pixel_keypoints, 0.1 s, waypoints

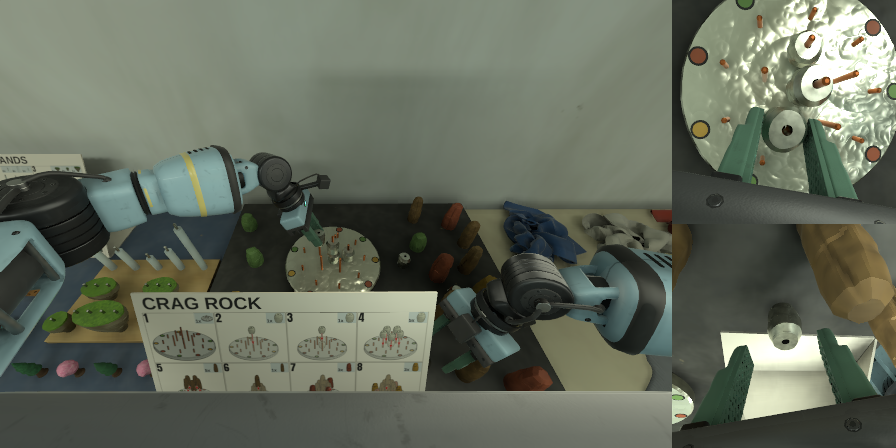R 197 238 457, -40 73 56, 35 68 -64, 52. L -47 30 614, 42 65 64, -3 71 -70, 32. Base. Head 0 46. Camera 567, 0 -70 -72

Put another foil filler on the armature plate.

R641642521586664513607716523 L457475520481532524482513514 B501500500 E501499
